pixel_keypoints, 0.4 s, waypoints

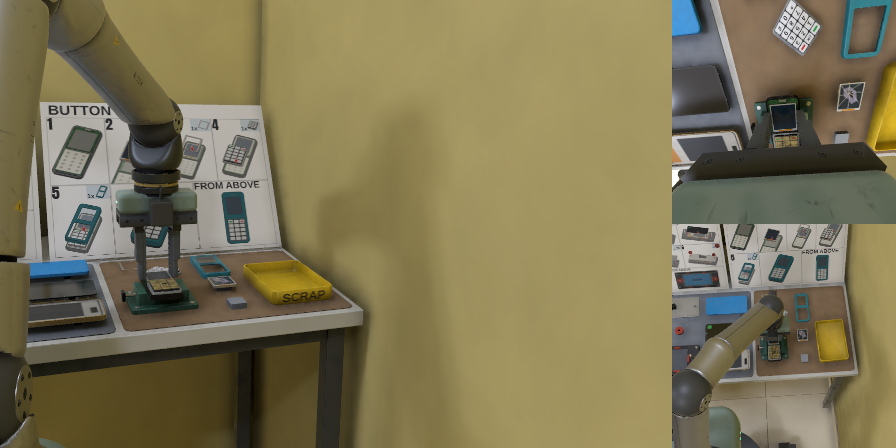R -268 69 1080, -4 97 22, 92 -5 40, 35. Camera 369, 5 -97 -23

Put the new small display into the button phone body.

R321450500300569498344565502
